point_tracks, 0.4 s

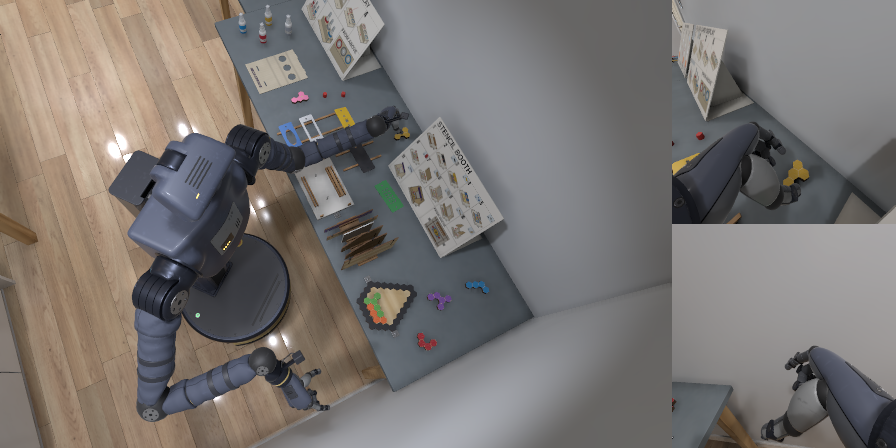R -40 479 1264, 58 15 80, 26 89 -36, 58, tips 15 -4 124, 15 96 126, 6 43 74, -10 40 66, -21 39 59. L 249 -385 1697, 53 27 80, 4 94 -34, 30, tips 15 -15 125, 15 -78 125, 6 -43 74, -10 -40 66, -21 -39 59. Base. Camera 2351, 9 -34 -94
0: (293.6, 395.7, 1.168)
1: (317.6, 375.0, 1.278)
2: (324.4, 403.1, 1.249)
3: (0.015, -0.004, 0.124)
4: (0.015, 0.096, 0.126)
5: (0.006, 0.043, 0.074)
6: (-0.010, 0.040, 0.066)
7: (-0.021, 0.039, 0.059)
10: (385.6, 108.7, 1.601)
11: (399.7, 129.2, 1.689)
12: (398.6, 118.0, 1.706)
13: (0.015, -0.015, 0.125)
14: (0.015, -0.078, 0.125)
15: (0.006, -0.043, 0.074)
16: (-0.010, -0.040, 0.066)
17: (-0.021, -0.039, 0.059)
base: (0.000, 0.000, 0.000)

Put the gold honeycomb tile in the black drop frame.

0: (293.6, 395.8, 1.168)
1: (317.6, 375.1, 1.278)
2: (324.5, 403.2, 1.250)
4: (0.015, 0.097, 0.125)
5: (0.006, 0.044, 0.074)
10: (383.2, 122.7, 1.667)
11: (397.6, 137.7, 1.761)
12: (393.8, 127.2, 1.776)
13: (0.015, -0.016, 0.125)
14: (0.015, -0.077, 0.125)
15: (0.007, -0.044, 0.074)
base: (0.000, 0.000, -0.001)
